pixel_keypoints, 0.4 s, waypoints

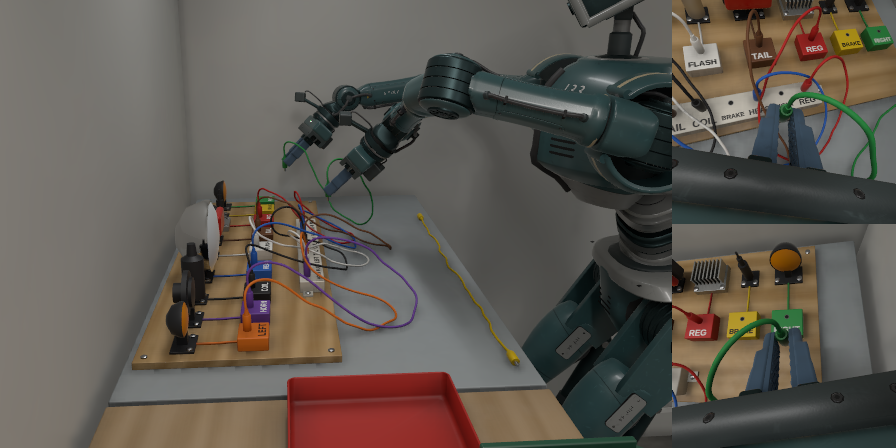R -118 -159 1699, -69 73 5, -25 -30 92, 12. L -8 -76 1438, -66 60 45, 35 -29 89, 11. Base. Camera 494, 0 -95 -30

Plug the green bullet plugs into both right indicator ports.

R469357496436411499435409493 L518395509482448505479451513 B500500500
